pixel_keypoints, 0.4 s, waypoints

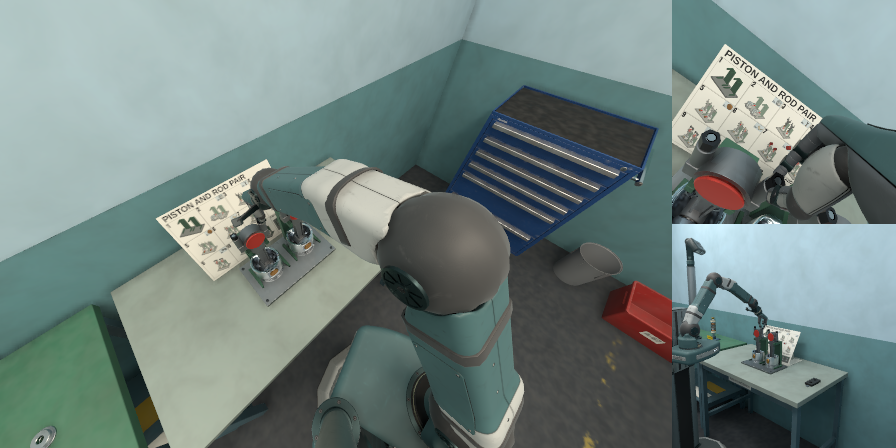R -227 -16 663, -6 61 79, -61 -65 46, 3, tips 12 33 124, 16 58 125, 7 44 63. Base. Head 26 55. Camera 842, 0 -57 -82

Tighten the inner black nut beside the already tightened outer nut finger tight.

R419444509424493503422488498t508536482i506466481m500501500 B500500500 E502500
